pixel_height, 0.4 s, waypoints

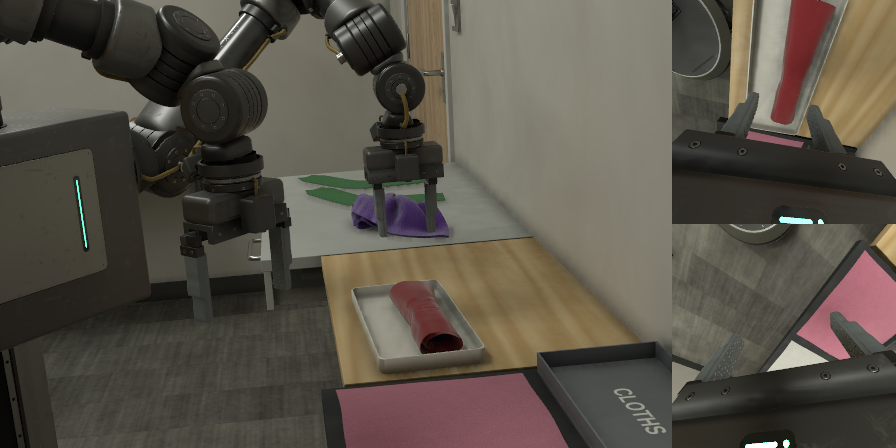R -126 329 997, 0 100 0, 65 0 76, 110. L 79 365 1374, 0 100 0, 99 0 10, 62. Base. Camera 532, -2 25 97, 100 7 0

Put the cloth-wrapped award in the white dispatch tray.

done
